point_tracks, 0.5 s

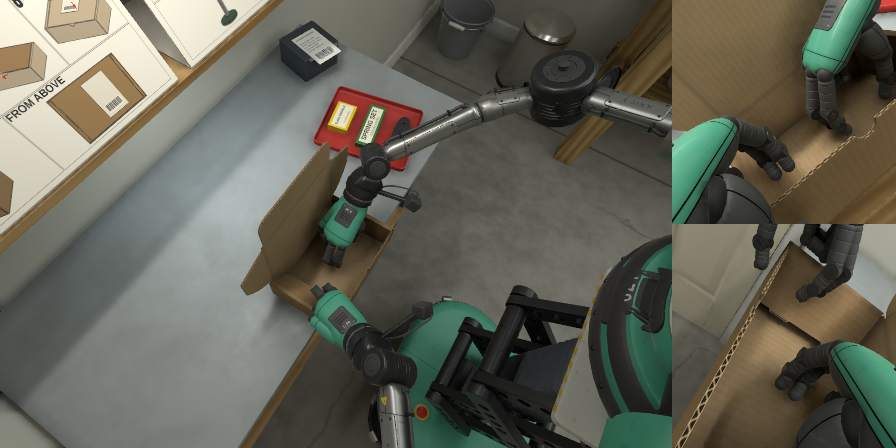R 20 54 860, -1 45 89, -59 72 -37, 52, tips 15 15 124, 24 82 125, 6 80 124, -10 40 64, -22 39 59. L 2 164 762, -7 22 97, 68 72 -12, 44, tips 15 -17 124, 23 -75 125, 7 -76 125, -10 -40 65, -22 -39 59. Base. Camera 814, 5 -43 -90
0: (346.2, 223.0, 0.753)
1: (353.6, 235.8, 0.874)
2: (334.6, 260.1, 0.847)
3: (0.015, 0.015, 0.124)
4: (0.024, 0.082, 0.125)
5: (0.006, 0.080, 0.124)
6: (-0.010, 0.040, 0.064)
7: (-0.022, 0.039, 0.059)
10: (341.2, 306.8, 0.645)
11: (347.5, 320.0, 0.758)
12: (325.0, 295.5, 0.766)
13: (0.015, -0.017, 0.124)
14: (0.023, -0.075, 0.125)
15: (0.007, -0.076, 0.125)
16: (-0.010, -0.040, 0.065)
17: (-0.022, -0.039, 0.059)
base: (0.000, 0.000, 0.000)

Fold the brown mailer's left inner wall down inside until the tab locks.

0: (346.3, 225.5, 0.766)
1: (355.6, 235.9, 0.888)
2: (335.1, 262.5, 0.860)
3: (0.015, 0.010, 0.124)
4: (0.024, 0.084, 0.125)
5: (0.006, 0.084, 0.126)
7: (-0.021, 0.039, 0.058)
10: (345.3, 295.0, 0.663)
11: (346.8, 320.1, 0.766)
12: (322.1, 298.5, 0.776)
14: (0.023, -0.076, 0.125)
15: (0.006, -0.076, 0.125)
17: (-0.021, -0.039, 0.059)
base: (0.000, 0.000, 0.001)
